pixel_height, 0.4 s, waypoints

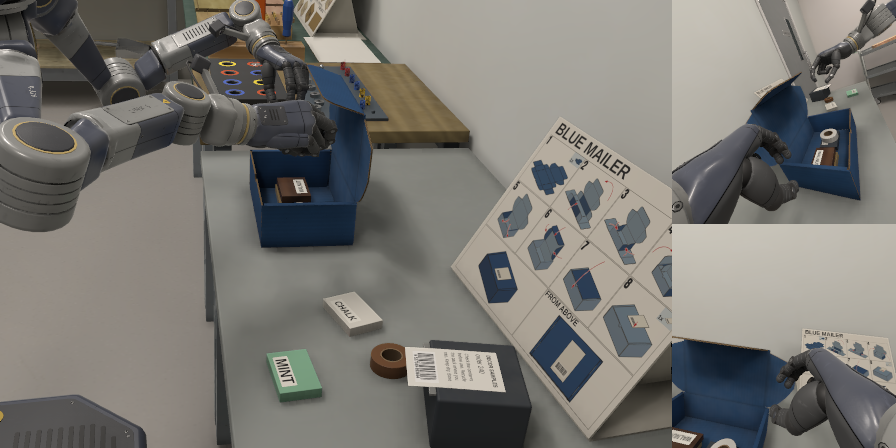R -15 445 1145, 36 71 61, 89 -46 1, 31, tips 15 23 124, 24 70 126, 6 70 125, -10 40 66, -22 39 60. L -70 504 1482, 14 87 -47, -67 43 60, 32, tips 15 -24 124, 24 -70 126, 6 -70 125, -10 -40 66, -22 -39 59. Base. Camera 649, 3 45 89, 100 -7 0

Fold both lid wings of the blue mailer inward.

R325150211523485527500t500500500i500500500m500500500r500500500l500500500 L290090171464469532499t499499500i500500500m500500500r500500500l500500500 B500500500
